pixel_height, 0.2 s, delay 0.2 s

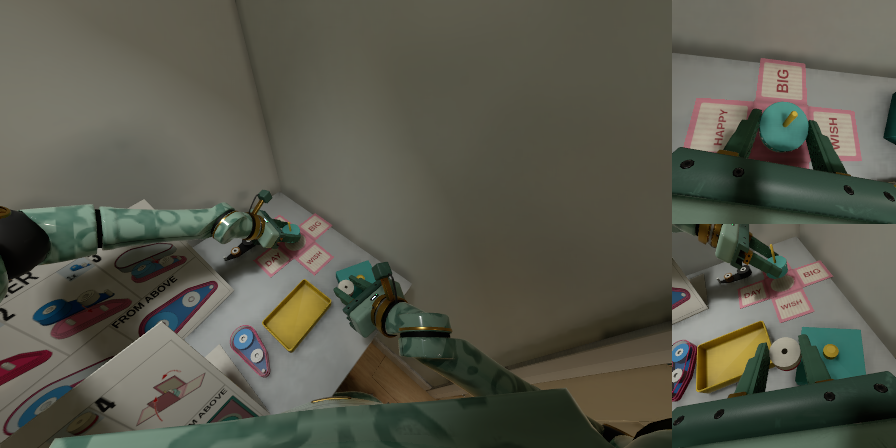R 24 488 221, -52 57 63, 77 -1 64, 35. L -138 538 419, 53 72 45, 64 1 -77, 54. Base. Camera 597, 0 77 64, 100 0 0

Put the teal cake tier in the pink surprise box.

R346286109500500500498 L290231051500500500497 B500500500
